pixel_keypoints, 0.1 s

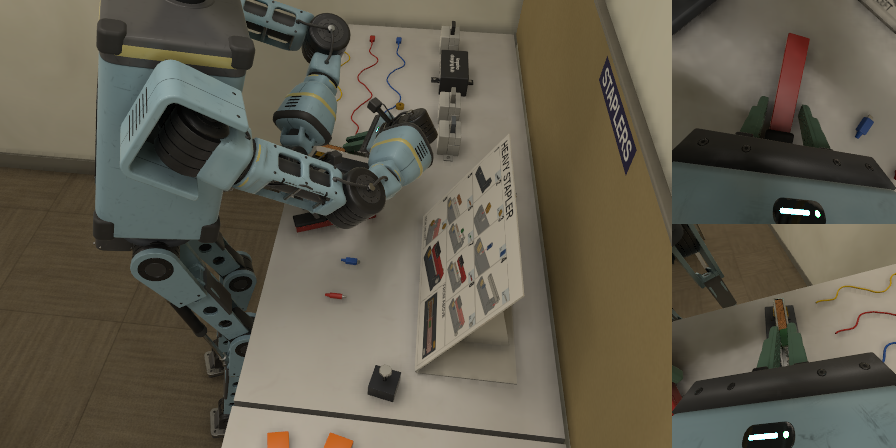R 36 -197 1595, -71 8 70, 36 -82 45, 12. L -1 -22 1504, 49 52 70, 25 69 -68, 43. Base. Camera 1087, 0 -70 -72

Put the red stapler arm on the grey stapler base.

R552367499512385500516374498 L472441500501492506496477494 B500500500
